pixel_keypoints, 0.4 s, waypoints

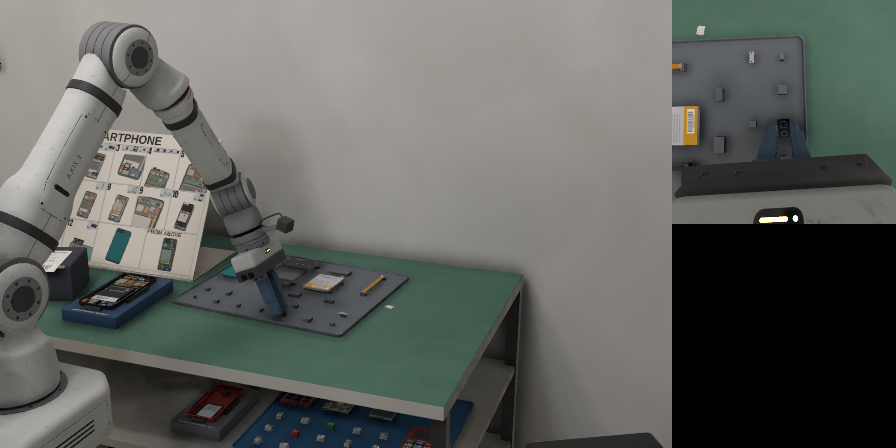R -107 153 1824, 36 92 14, -40 29 -87, 16. Base. Camera 1539, -1 -95 -31

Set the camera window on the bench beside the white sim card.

R423516497449601496441610499 B499500500
